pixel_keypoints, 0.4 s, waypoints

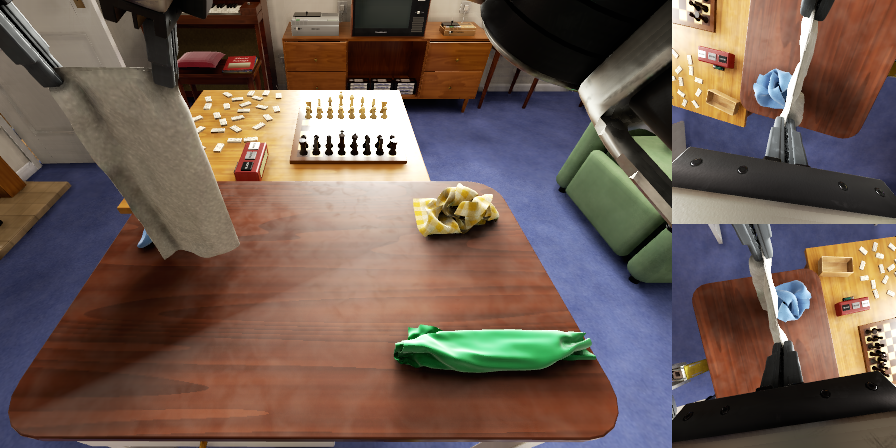R -188 -168 337, -34 50 79, 0 -85 53, 2. L -318 -168 338, 8 53 84, 0 84 -54, 2. Base. Head 0 46. Camera 1277, 0 -70 -72

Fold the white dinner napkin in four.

R316110506327291499334270506 L111103503207290496219269504 B500500500
